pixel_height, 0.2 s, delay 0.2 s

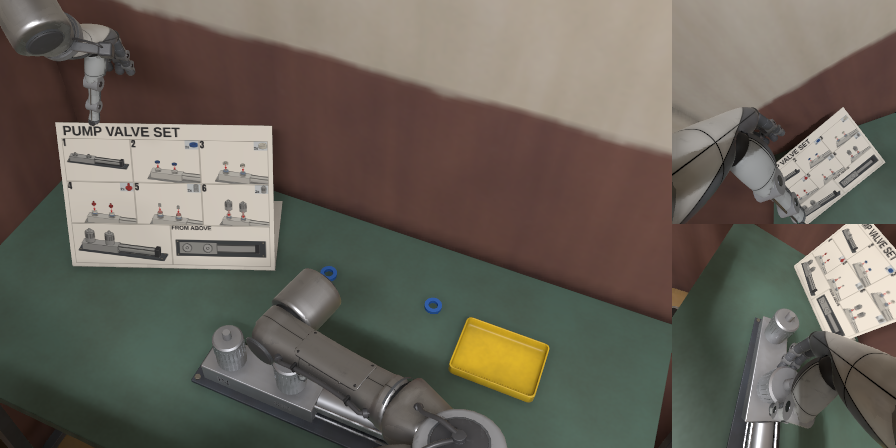R -88 1112 628, 19 96 -21, -63 29 73, 48, tips 14 20 134, 27 83 135, 8 84 135, -11 45 61. L -357 747 906, 0 100 0, -14 0 -99, 104, tips 9 10 133, 25 -112 135, 6 -113 135, -11 -113 131. Camera 1227, -1 76 65, 100 1 0

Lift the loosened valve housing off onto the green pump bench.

R288363118499403500485t504543485i497476494m499476492r500501499 L111091480500500500500
